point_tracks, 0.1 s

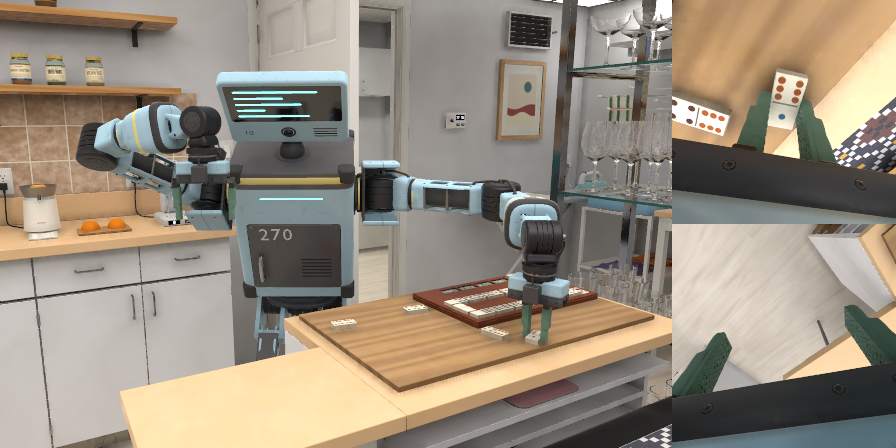R -298 -22 1252, 1 98 18, 100 0 -2, 110. L 420 230 1153, 1 98 19, 77 11 -63, 26. Base. Camera 470, -1 -98 -18
0: (201.9, 160.8, 1.230)
1: (176.4, 213.5, 1.254)
2: (232.9, 213.3, 1.251)
10: (537.7, 277.5, 1.130)
11: (545.4, 335.0, 1.138)
12: (523.6, 329.9, 1.167)
base: (0.000, 0.000, 0.000)

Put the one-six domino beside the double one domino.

10: (538.4, 269.0, 1.127)
11: (543.4, 326.0, 1.139)
12: (526.8, 322.3, 1.161)
